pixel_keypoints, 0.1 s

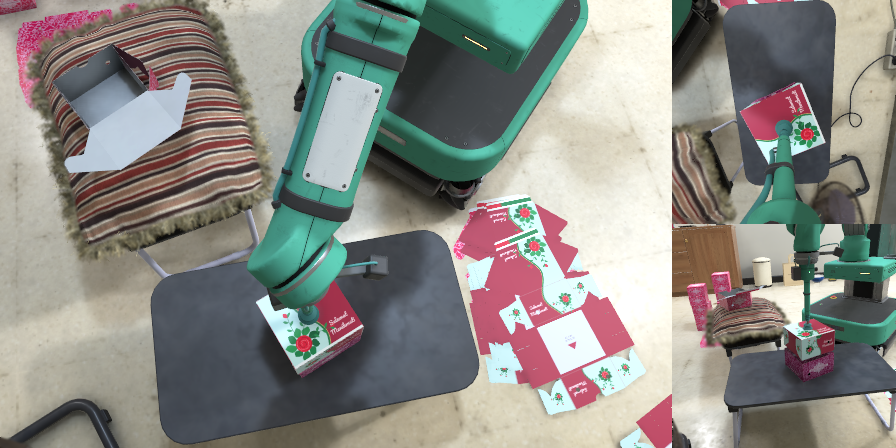R -42 140 892, 0 34 94, 30 90 -32, 0. Camera 1285, 1 -34 -94

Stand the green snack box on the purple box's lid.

R468609504470625503474643503
